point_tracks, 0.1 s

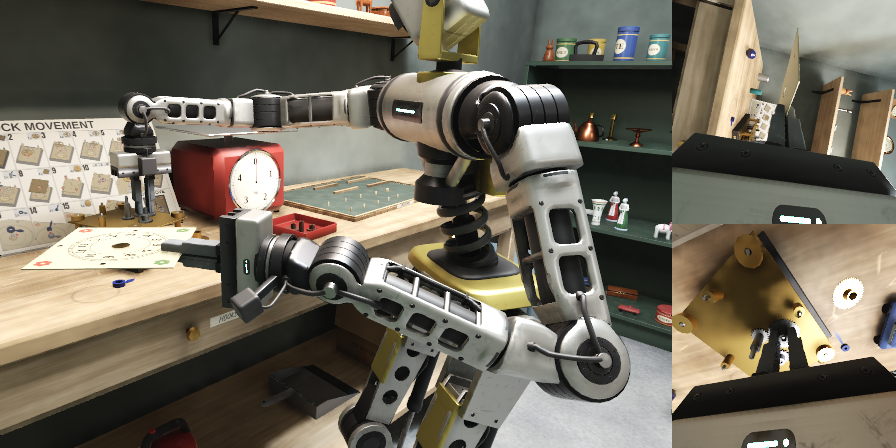R -412 -35 1067, -3 96 27, 75 -16 65, 12. L -199 32 609, -97 -9 23, 3 -96 -27, 1. Base. Camera 370, 3 -96 -27
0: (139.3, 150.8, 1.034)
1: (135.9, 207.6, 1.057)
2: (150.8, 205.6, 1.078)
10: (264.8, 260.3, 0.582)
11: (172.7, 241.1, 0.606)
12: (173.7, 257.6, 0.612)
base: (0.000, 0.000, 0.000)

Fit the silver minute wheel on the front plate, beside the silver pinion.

0: (139.8, 152.6, 1.036)
1: (139.4, 208.9, 1.062)
2: (148.6, 207.6, 1.075)
10: (265.0, 260.2, 0.582)
11: (173.0, 240.8, 0.606)
12: (173.8, 256.2, 0.612)
